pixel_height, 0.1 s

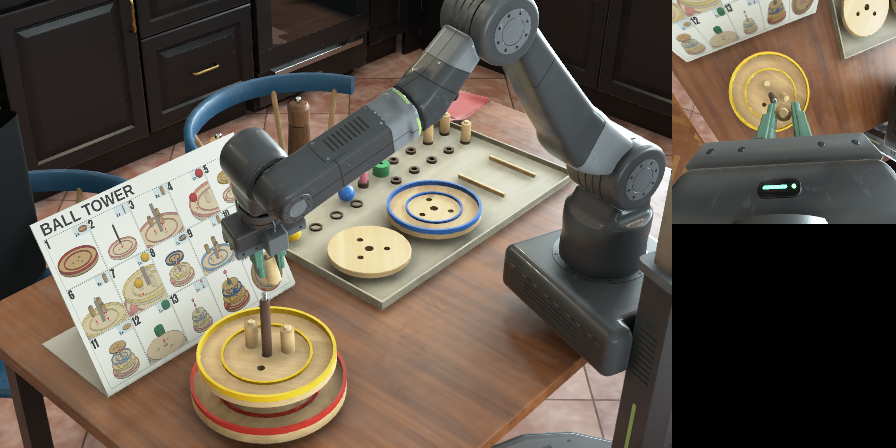R -105 898 1266, 3 95 31, 86 -18 48, 21. Base. Camera 1152, 0 55 84, 100 1 0

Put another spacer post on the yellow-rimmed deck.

R258294220507508511479 B500500500
